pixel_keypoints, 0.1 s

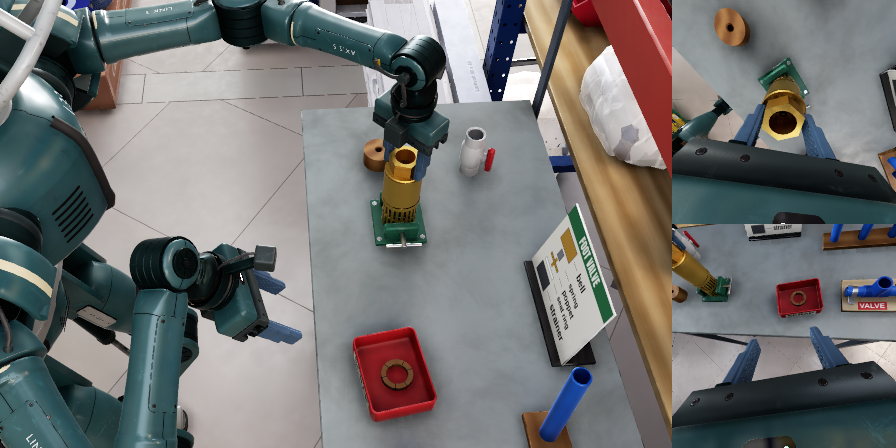R -71 115 1008, 58 33 74, 31 75 -58, 70. L 112 -99 1225, -2 60 80, 74 54 -40, 51. Camera 1071, 1 -61 -79

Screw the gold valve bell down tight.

L575327500581420503555395497
